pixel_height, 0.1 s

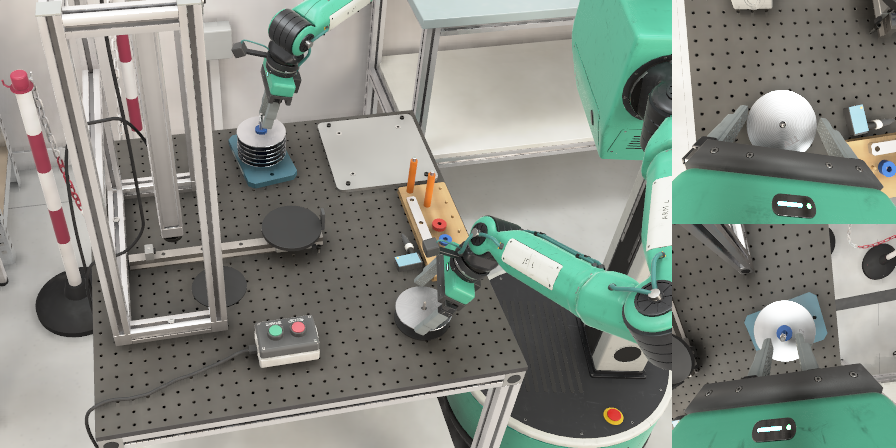R -101 1110 1408, -25 97 -5, -21 0 98, 34. L 206 1189 976, -50 87 3, 6 0 100, 104. Base. Camera 1231, 3 71 70, 100 -4 0

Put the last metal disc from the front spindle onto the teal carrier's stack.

R277111141499495501500 L420285081500501500493
